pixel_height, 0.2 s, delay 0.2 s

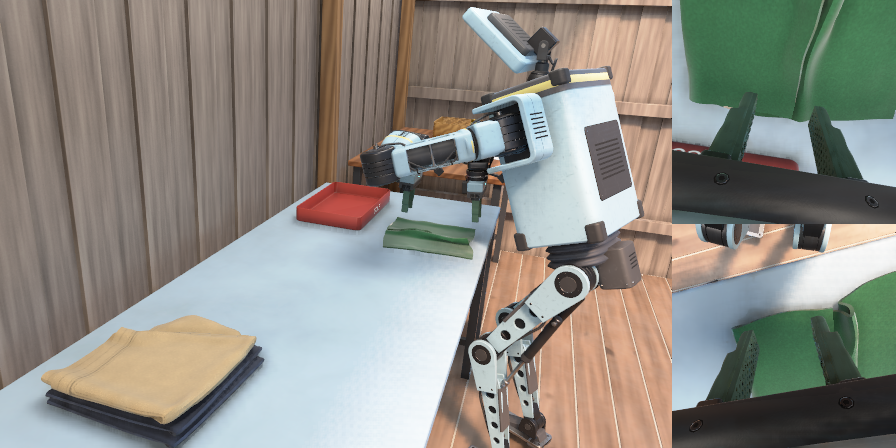R 473 550 1648, 9 99 -4, -37 0 -93, 46. L 255 542 1697, -5 100 1, -37 -1 -93, 46. Base. Camera 636, 1 34 94, 100 -4 0

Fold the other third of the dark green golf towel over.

R476215086500500500500 L406205094500500500500 B482540500
